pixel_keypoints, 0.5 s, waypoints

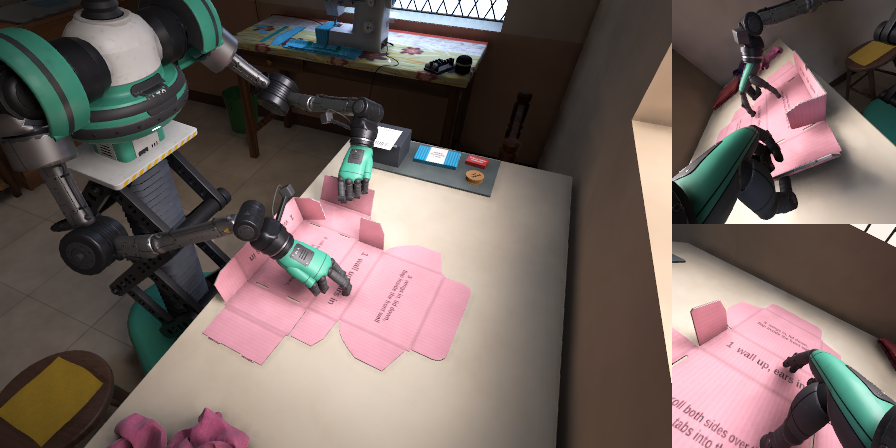R -29 121 889, 15 58 80, 91 25 -35, 96, tips 14 -10 122, 24 104 125, 6 103 125, -10 40 66, -21 39 59. L 30 -64 1053, 0 76 65, 31 -61 73, 10, tips 16 -28 104, 18 -63 104, 6 -44 70, -10 -40 63, -21 -39 56. Base. Camera 697, 0 -75 -66

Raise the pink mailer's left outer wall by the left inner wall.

R476546513463577510508600516t502504501i500500500m499504501r500500500l500500500 L512402495513459494510466501t502486496i501510499m500500494r500500497l500499497 B500500500
